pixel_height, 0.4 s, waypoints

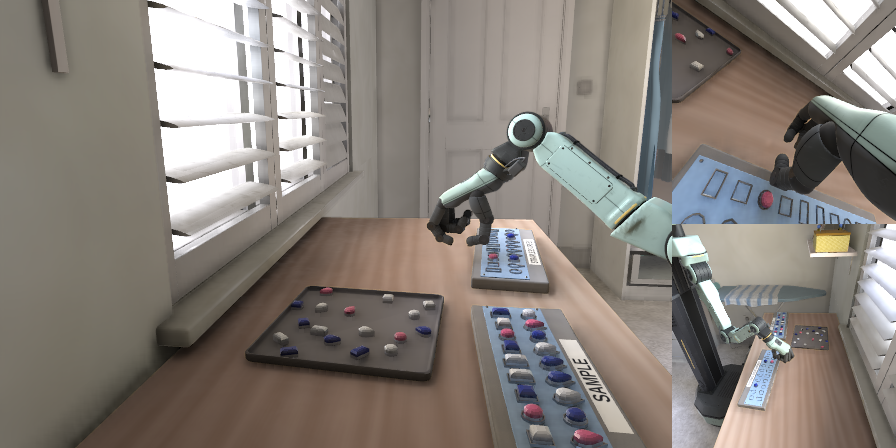R 250 280 993, 1 100 0, -91 1 42, 12, tips 22 34 129, 23 78 131, 8 52 89, -13 48 79. Base. Camera 333, -1 22 97, 100 3 0

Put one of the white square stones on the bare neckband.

R418262050500488501501t500500500i500500500m500500499r500500500 B500500500
